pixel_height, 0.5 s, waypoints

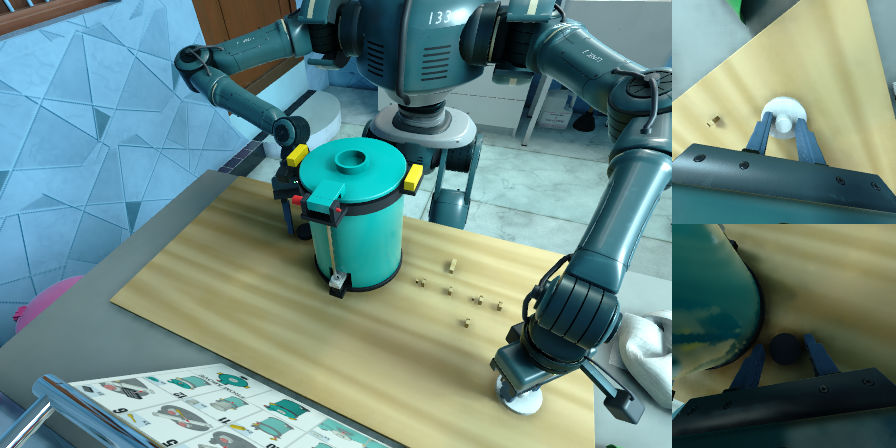R -118 549 563, 3 89 -46, -100 0 -8, 55. L 224 552 201, 1 100 0, -94 1 -33, 33. Base. Camera 583, -6 70 72, 100 9 0

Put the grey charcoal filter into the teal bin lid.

R304225034500500500481 L520386031500500500469 B500500500
